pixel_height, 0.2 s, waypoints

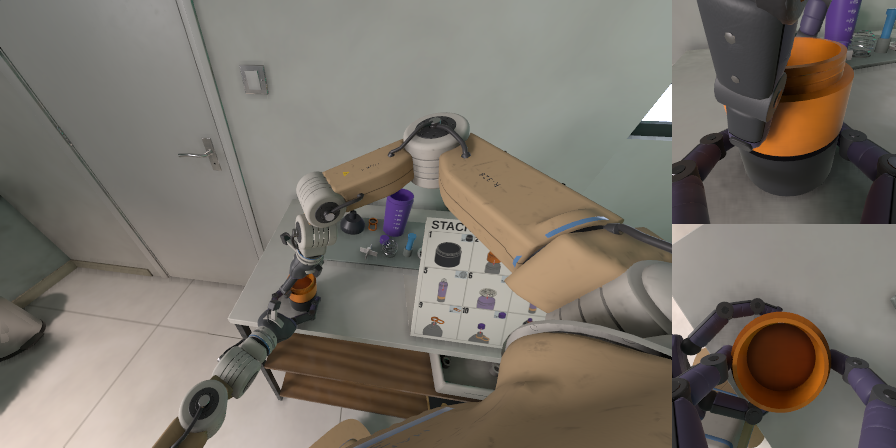R -91 500 367, -23 95 20, 67 1 74, 74, tips 0 -48 146, 0 42 146. L -96 553 364, 40 24 88, 91 0 -42, 73, tips 0 47 146, 0 -42 146. Base. Head -33 39. Camera 576, 0 63 78, 100 0 0

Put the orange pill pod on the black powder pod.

R301282075500500500505t500497500i500504500 L301293024500500500485t500477497i500533492
